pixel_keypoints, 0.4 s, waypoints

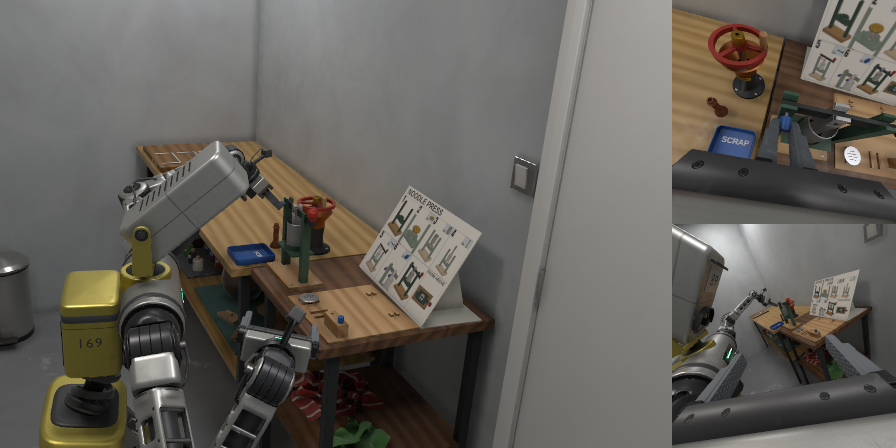R -99 183 1330, 0 -28 96, 98 21 5, 110. L -176 -60 2193, 57 62 54, 42 34 -84, 14. Base. Camera 1746, 7 -94 -34

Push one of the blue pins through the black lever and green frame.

R439693500 L418429502445470505443467499 B500500500
